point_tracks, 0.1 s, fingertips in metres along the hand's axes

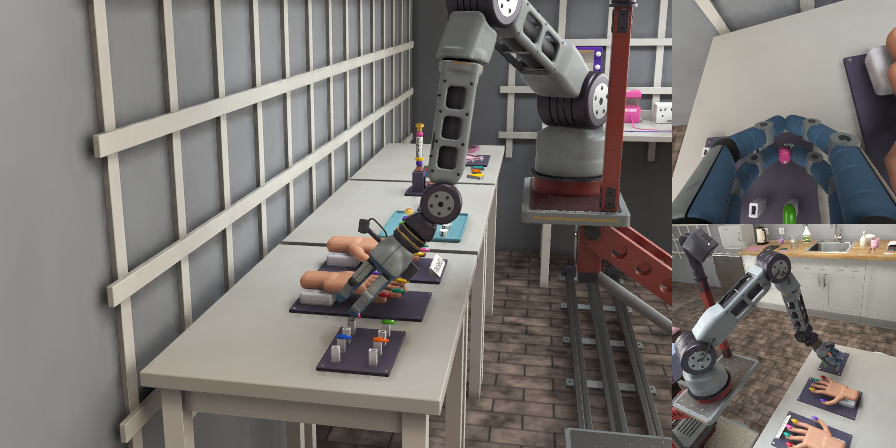R 27 146 1536, -66 73 17, 23 -3 97, 0, tips 18 -5 146, 18 8 146, -18 13 147, -18 -13 147. Camera 606, -2 -97 -26
0: (392.3, 254.3, 1.515)
1: (348.3, 301.4, 1.526)
2: (350.5, 300.1, 1.546)
3 thumb: (0.018, -0.005, 0.146)
4 index: (0.018, 0.008, 0.146)
5 middle: (-0.018, 0.013, 0.147)
6 ring: (-0.018, -0.013, 0.147)

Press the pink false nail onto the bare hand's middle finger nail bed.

0: (383.5, 248.3, 1.522)
1: (346.7, 301.4, 1.528)
2: (349.3, 300.6, 1.547)
3 thumb: (0.018, -0.003, 0.145)
4 index: (0.018, 0.005, 0.145)
5 middle: (-0.018, 0.007, 0.145)
6 ring: (-0.018, -0.007, 0.145)
